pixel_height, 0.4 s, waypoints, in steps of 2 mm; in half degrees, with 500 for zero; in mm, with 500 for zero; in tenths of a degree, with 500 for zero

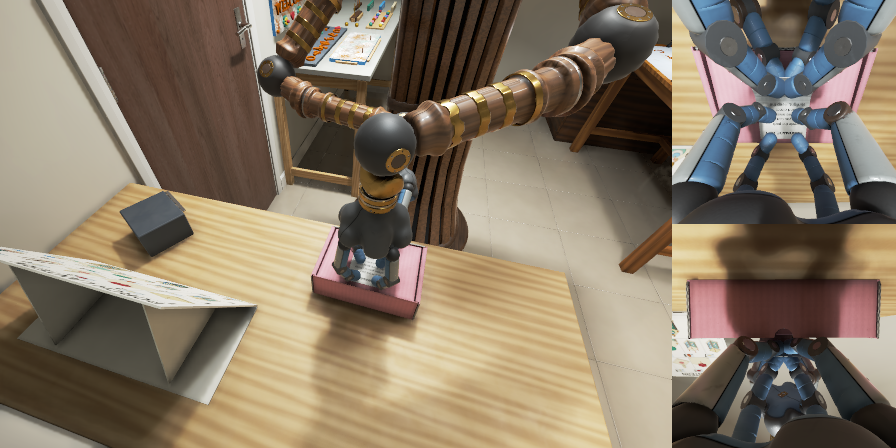R 90 502 433, -27 41 -87, 59 -65 -48, 2, tips 0 -11 177, 11 -1 178, 0 10 178, -11 0 178. L 67 510 362, 1 100 1, 88 -1 48, 38, tips 0 28 178, 29 0 178, 0 -29 179, -30 0 179. Base. Camera 1396, 0 73 69, 100 0 0

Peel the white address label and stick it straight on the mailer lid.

R376236448500499500498t500501499i498500499m500498499r502500499 L367269438499500501504t500503502i503500502m500500500r500500500 B500500500
